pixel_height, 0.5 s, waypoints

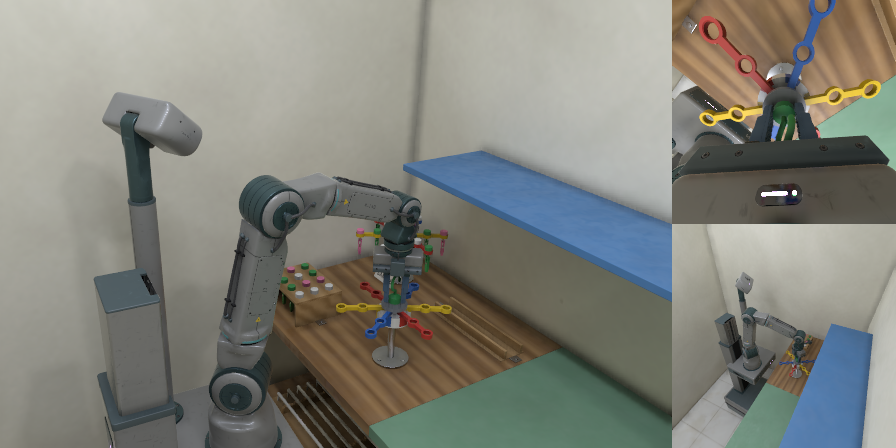R 161 761 1314, 0 100 0, 100 0 -9, 29. Base. Camera 934, 1 40 92, 100 -3 0

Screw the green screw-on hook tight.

R394296174500569500471 B500500500
